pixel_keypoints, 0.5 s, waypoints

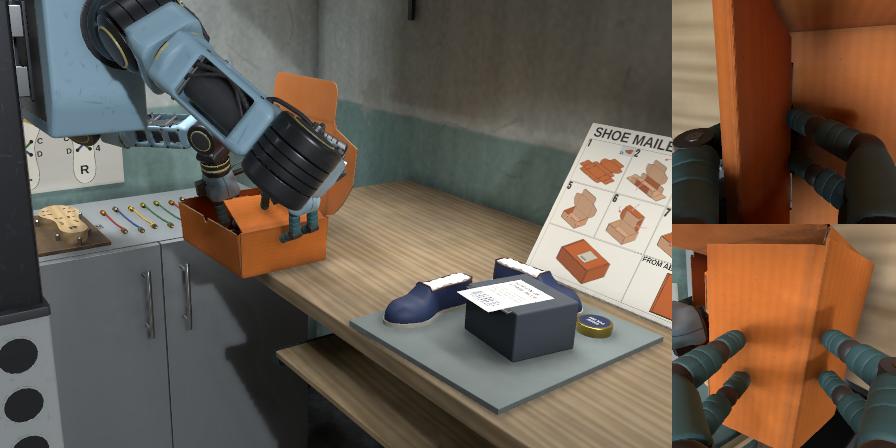R -97 -13 1370, -33 46 83, 50 83 -26, 56, tips 19 -36 131, 19 36 131, -19 36 131, -19 -36 131. L -232 -1 1581, 6 80 60, 55 48 -69, 6, tips 18 8 128, 19 -13 129, -19 -11 129, -19 10 126. Base. Camera 1376, 1 -95 -31

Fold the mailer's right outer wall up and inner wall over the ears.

R449428520434479516458520500i500500500m500500500r500500500 L382432502392505503388499501t500499500i500509497m500507498r500501502 B500500500
